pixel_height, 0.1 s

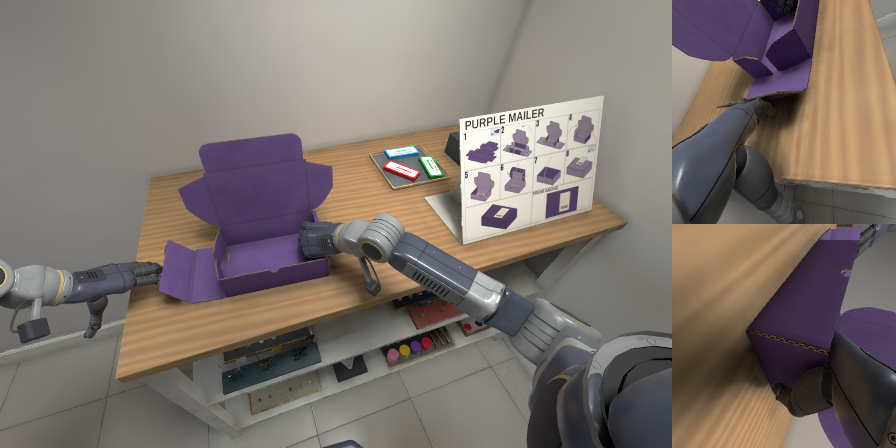R -40 549 472, -6 64 77, -98 12 -18, 5, tips 13 39 122, 21 59 125, 4 59 124, -12 58 121, -28 59 110. L -415 560 296, 2 100 1, -69 2 -73, 96, tips 15 33 109, 21 -125 111, 4 -127 112, -13 -126 109, -29 -121 88. Base. Head -13 46. Camera 571, 0 72 69, 100 0 0

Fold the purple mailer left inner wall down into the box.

R319241014502500500495t504516493i499492496m500498499r500498499l500501500 L142298026508507492500t500495504i500504503m500505504r500504504l501503503 B500500500
